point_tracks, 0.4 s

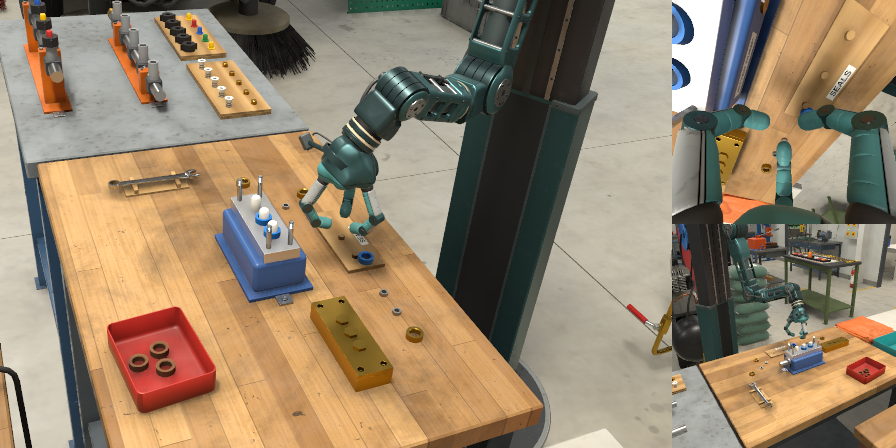R 9 3 1302, -10 83 55, 94 -11 33, 36, tips 0 -26 136, 23 13 136, -23 13 136. Base. Camera 807, 9 -83 -55
0: (348.3, 161.2, 1.235)
1: (324.6, 226.8, 1.293)
2: (356.5, 223.0, 1.311)
3: (0.000, -0.026, 0.136)
4: (0.023, 0.013, 0.136)
5: (-0.023, 0.013, 0.136)
base: (0.000, 0.000, 0.000)

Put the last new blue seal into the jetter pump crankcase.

0: (373.0, 186.0, 1.277)
1: (350.7, 250.2, 1.331)
2: (378.8, 242.5, 1.357)
